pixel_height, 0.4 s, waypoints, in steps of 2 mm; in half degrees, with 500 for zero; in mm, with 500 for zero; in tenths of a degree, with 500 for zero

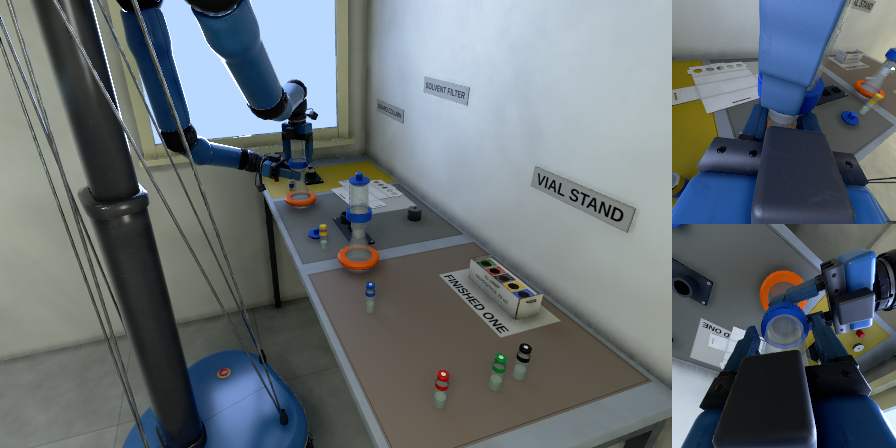R -138 441 1367, -1 100 0, -89 -1 45, 76. L -138 497 1367, 96 17 -24, -24 0 -97, 41. Base. Camera 1419, -1 46 89, 100 2 0

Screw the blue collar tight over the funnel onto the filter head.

R297157489500489500481 L298172461500500501492 B500500500
